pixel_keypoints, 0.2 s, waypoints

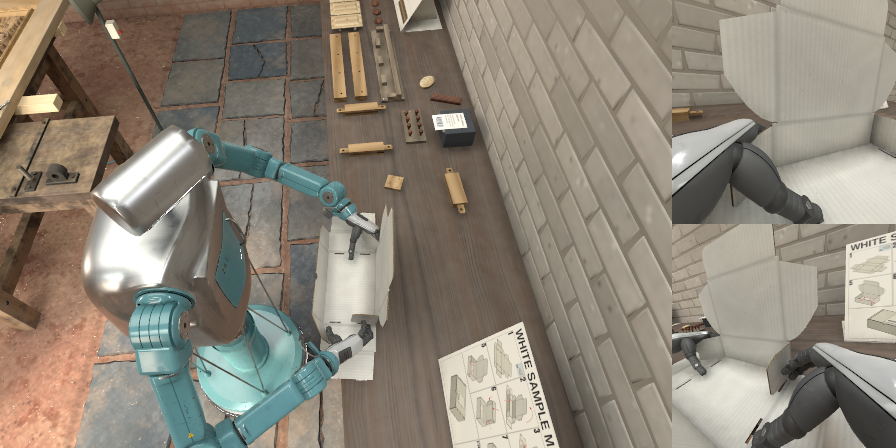R 30 289 1219, -4 -28 96, 99 -12 0, 83, tips 15 -3 125, 21 94 126, 4 96 125. L 101 98 1368, 6 98 17, -98 2 20, 87, tips 23 5 125, 21 -97 125, 4 -97 125. Base. Camera 2058, -6 -55 -83

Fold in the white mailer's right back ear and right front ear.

R516679509492649507531639509t500500500i501501500m500500500 L528494509516549510545549510t469492497i500500500m500500500 B500500500
